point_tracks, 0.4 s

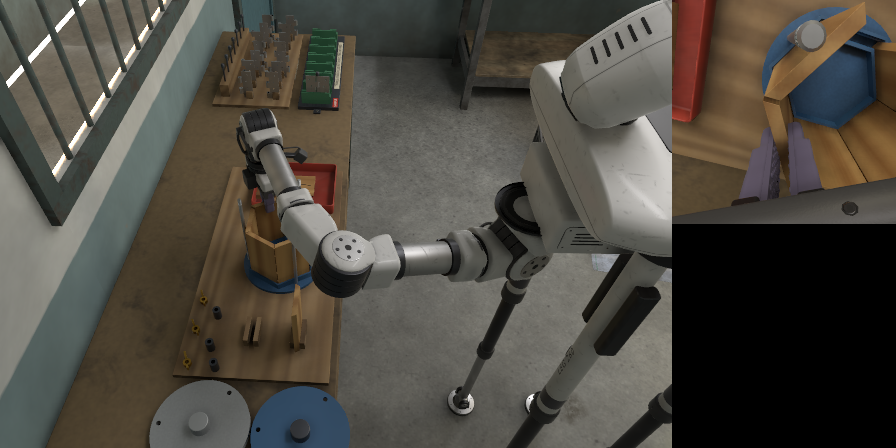R -159 -45 1211, -1 68 73, 45 65 -61, 9. Camera 1829, 1 -68 -73
0: (262.3, 164.5, 1.124)
1: (264.7, 199.9, 1.220)
2: (269.4, 207.7, 1.203)

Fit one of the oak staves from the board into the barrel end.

0: (262.5, 166.9, 1.129)
1: (263.5, 199.7, 1.230)
2: (270.9, 212.1, 1.202)
